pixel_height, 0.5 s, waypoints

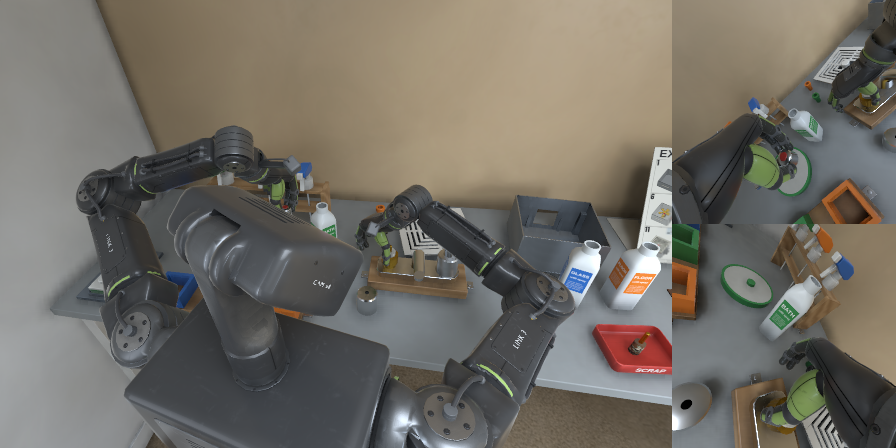R 64 632 689, 1 100 -1, -64 1 77, 68, tips 18 -2 124, 24 82 125, 6 82 125, -10 40 66, -22 39 59. L -140 463 657, 0 100 -1, -36 0 -93, 17, tips 15 -28 124, 24 -60 126, 6 -61 125, -10 -43 56, -22 -41 51. Base. Camera 716, -3 61 79, 100 5 0

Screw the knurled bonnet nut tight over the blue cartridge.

R383242083501500500481t495518500i500500500m500500500r500500500l500500500 L285208253500500500485t502481494i498510497m500508496r500500500l500500500 B500500501
